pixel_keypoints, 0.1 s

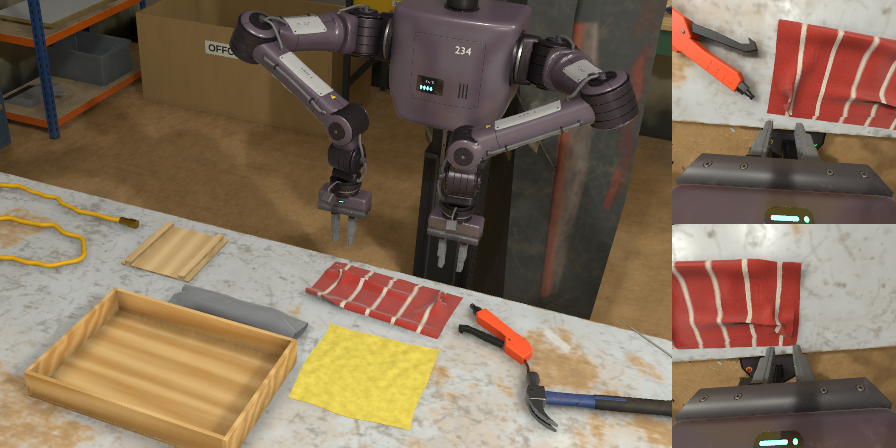R 17 30 1895, -3 85 52, -93 -22 30, 24. L 251 86 1822, -3 85 53, -93 -22 30, 31. Base. Camera 1114, 3 -85 -53

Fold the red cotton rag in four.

R509454500516524500498518500 L618491501601556501623564501 B500500500
